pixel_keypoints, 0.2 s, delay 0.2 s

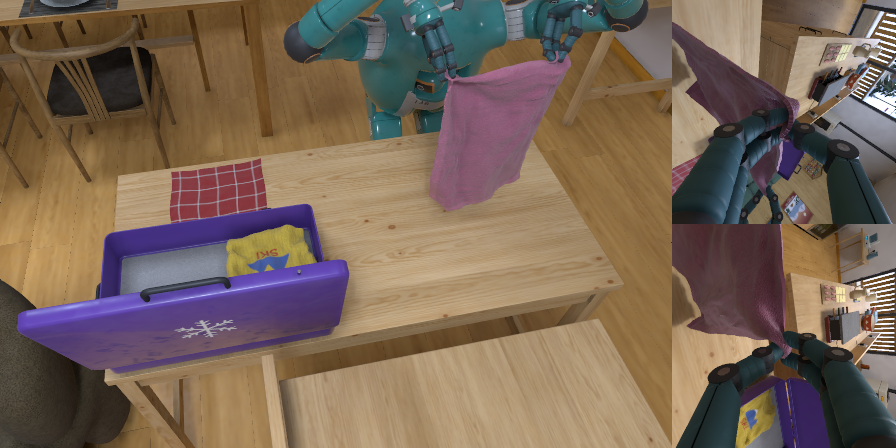R 219 -306 1050, 37 92 14, 6 12 -99, 0, tips 0 -8 146, 12 6 148, -12 3 146. L 464 -351 1084, -17 99 3, 29 8 -96, 0, tips 0 7 145, 12 -4 146, -12 -3 147. Base. Camera 1097, 1 -61 -79

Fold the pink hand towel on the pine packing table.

R586185496606272493609270493t500532478i500471483m500476485 L730161497726243491716249497t500469479i500524486m500526485 B500500500
